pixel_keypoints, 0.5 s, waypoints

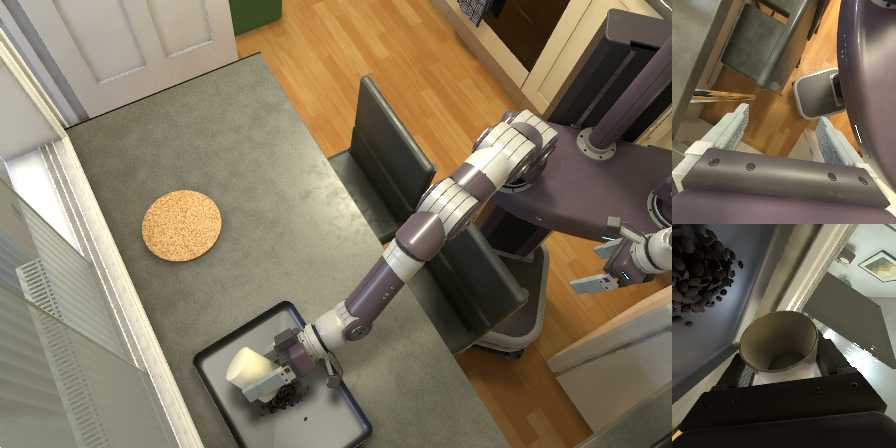R -161 294 1038, -86 51 -2, 20 30 -93, 73. L 505 89 1090, -36 26 90, 65 -62 44, 94. Camera 1174, 4 -41 -91

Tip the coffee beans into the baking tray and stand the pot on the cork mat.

R464665488411703487405719494 L804546500765537500739594500
